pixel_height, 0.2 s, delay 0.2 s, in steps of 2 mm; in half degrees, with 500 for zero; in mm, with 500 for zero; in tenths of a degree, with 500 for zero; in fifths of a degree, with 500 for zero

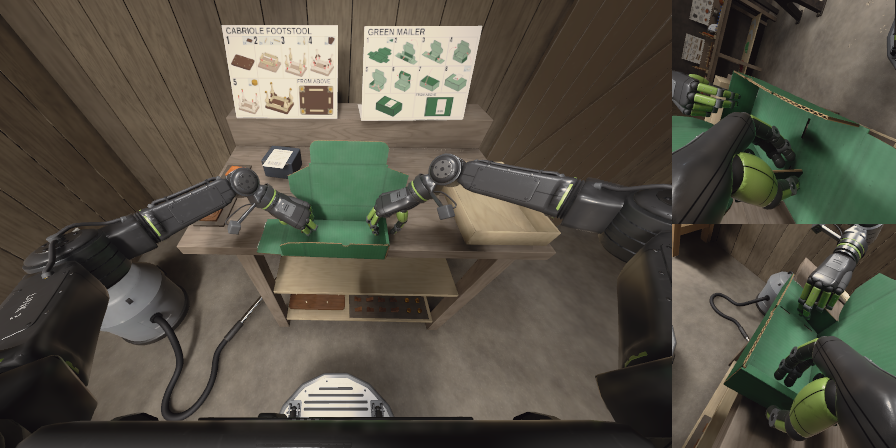R 138 486 401, -1 100 1, -100 -1 8, 30, tips 15 24 124, 24 70 125, 6 70 125, -10 41 65, -21 39 59. L -99 518 435, 17 91 38, -91 -1 42, 16, tips 15 -31 125, 24 -62 125, 6 -62 125, -10 -40 67, -22 -39 60. Base. Head 0 49. Camera 1407, 0 75 66, 100 0 0

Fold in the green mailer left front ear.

R380220481500512499526t500487500i500513500m500513500r500500501l500500501 L302227445500500500514t500509499i500491500m500490500r500500500l501500499 B500500500 E500499
